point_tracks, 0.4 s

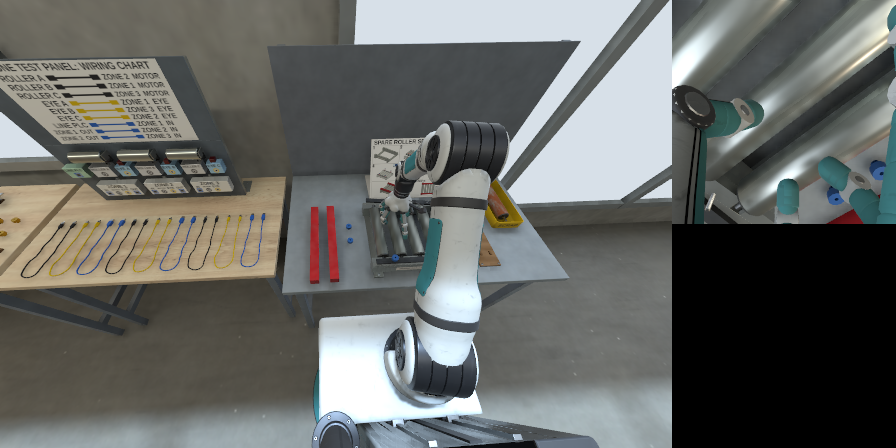R 247 -24 967, 0 61 79, -100 -3 3, 59, tips 0 -37 146, 99 -34 139, 18 33 146, -20 33 146, -101 -36 139. Base. Camera 886, 0 -60 -80
0: (398.4, 197.9, 0.872)
1: (401.5, 217.7, 0.966)
2: (383.2, 217.2, 0.968)
3: (0.000, -0.037, 0.146)
4: (0.099, -0.034, 0.139)
5: (0.018, 0.033, 0.146)
6: (-0.020, 0.033, 0.146)
7: (-0.101, -0.036, 0.139)
base: (0.000, 0.000, 0.000)

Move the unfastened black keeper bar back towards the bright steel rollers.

0: (386.1, 185.8, 0.909)
1: (390.2, 210.6, 0.983)
2: (375.4, 202.4, 1.020)
3: (0.000, -0.037, 0.147)
4: (0.112, -0.036, 0.130)
5: (0.022, 0.031, 0.147)
6: (-0.022, 0.031, 0.146)
7: (-0.112, -0.037, 0.130)
